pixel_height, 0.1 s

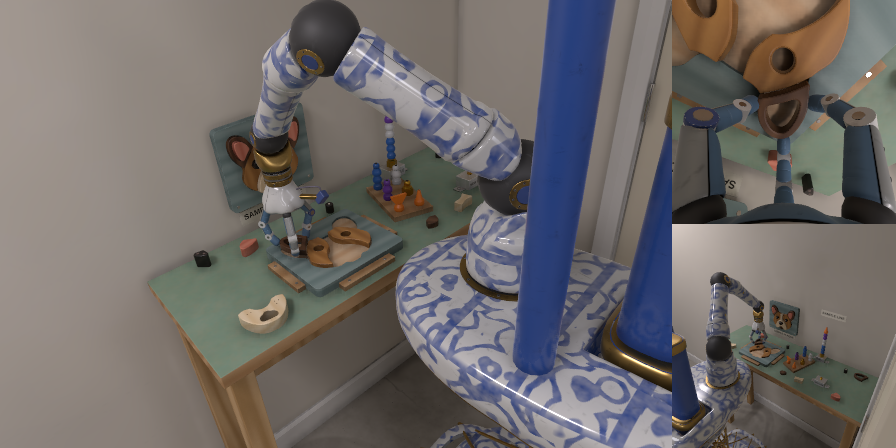R -169 577 884, 1 100 0, -73 0 -68, 60, tips 0 -39 146, 34 18 147, -32 18 146. Base. Camera 622, -6 52 85, 99 12 0

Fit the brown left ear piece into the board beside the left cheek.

R291242040500500500485t500508498i493493498m504494499
